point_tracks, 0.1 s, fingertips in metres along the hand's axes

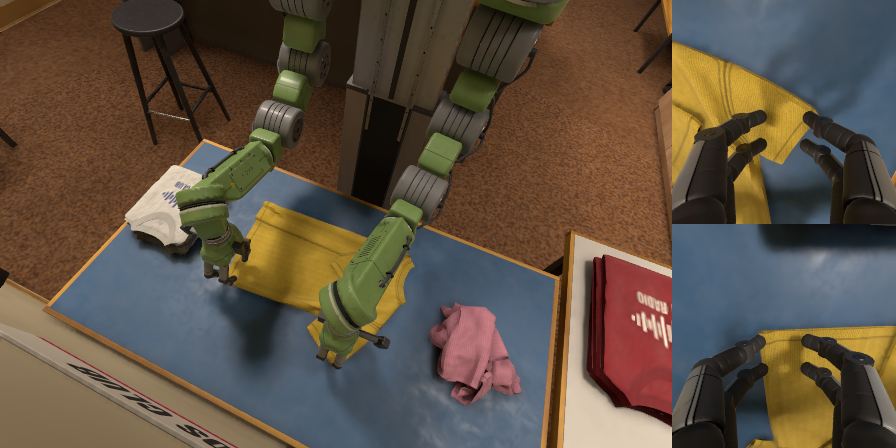R -250 99 806, -6 52 85, 34 -79 51, 39, tips 19 -28 146, 18 28 147, -18 28 146, -18 -28 147. L 6 253 729, -5 52 85, -41 77 -49, 40, tips 18 28 147, 18 -27 147, -18 -28 147, -18 28 147. Base. Camera 1615, 6 -53 -85
0: (219.4, 240.4, 0.704)
1: (224.8, 274.9, 0.791)
2: (237.0, 253.9, 0.821)
3 thumb: (0.019, -0.028, 0.146)
4 index: (0.018, 0.028, 0.147)
5 middle: (-0.018, 0.028, 0.146)
6 ring: (-0.018, -0.028, 0.147)
10: (341.6, 324.8, 0.627)
11: (332.3, 352.4, 0.715)
12: (343.3, 326.6, 0.744)
13 thumb: (0.018, 0.028, 0.147)
14 index: (0.018, -0.027, 0.147)
15 middle: (-0.018, -0.028, 0.147)
16 ring: (-0.018, 0.028, 0.147)
base: (0.000, 0.000, 0.000)

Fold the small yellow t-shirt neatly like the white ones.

0: (219.8, 241.4, 0.707)
1: (224.8, 276.1, 0.793)
2: (237.1, 255.1, 0.824)
5 middle: (-0.018, 0.027, 0.146)
10: (341.4, 325.6, 0.631)
11: (331.8, 353.4, 0.718)
12: (342.8, 327.7, 0.748)
14 index: (0.018, -0.028, 0.147)
